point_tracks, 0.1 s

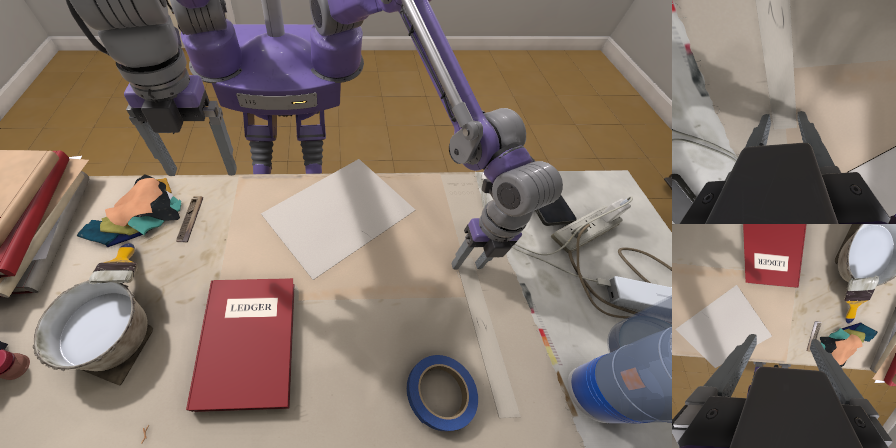R -205 -87 503, -1 56 83, -100 1 -3, 80. L 276 83 693, -3 56 82, -100 2 -5, 40. Camera 629, 1 -56 -83
0: (167.5, 96.1, 0.404)
1: (232.7, 165.3, 0.504)
2: (166.0, 166.0, 0.502)
10: (491.7, 231.2, 0.594)
11: (453.3, 262.9, 0.692)
12: (481.4, 262.2, 0.695)

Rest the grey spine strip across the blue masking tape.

0: (167.5, 96.0, 0.404)
1: (232.7, 165.3, 0.504)
2: (166.0, 165.9, 0.502)
10: (491.1, 232.0, 0.596)
11: (452.9, 263.4, 0.694)
12: (481.0, 262.7, 0.697)
